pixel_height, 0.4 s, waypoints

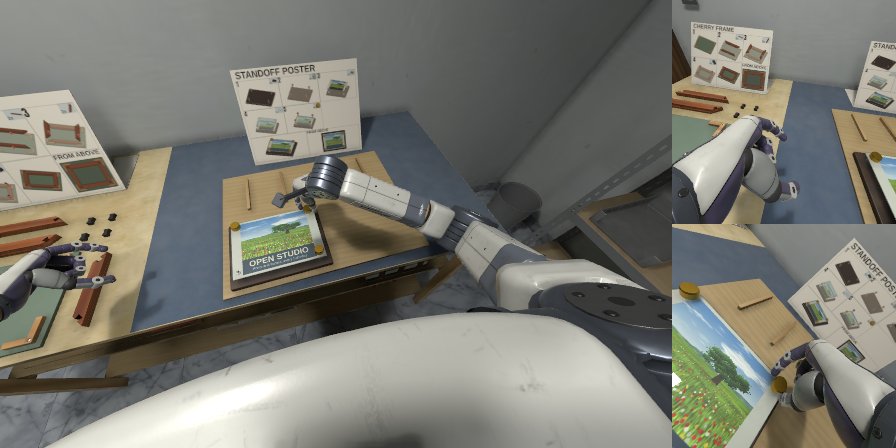R -84 515 407, 0 100 0, -52 0 86, 7, tips 0 31 125, 31 60 126, 6 45 67, -10 41 61, -22 41 54. L -485 434 190, 48 77 42, 66 0 -75, 38, tips 11 -9 124, 21 -88 125, 5 -36 72, -9 -34 63, -20 -35 59. Base. Head -15 56. Camera 584, 0 83 56, 100 0 0

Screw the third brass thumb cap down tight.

R306206069500500500493t511508499i493490497r500500500l501500501 L103264150500500500499t500500500i500500501m500500500r500501501l501500500 B500501500
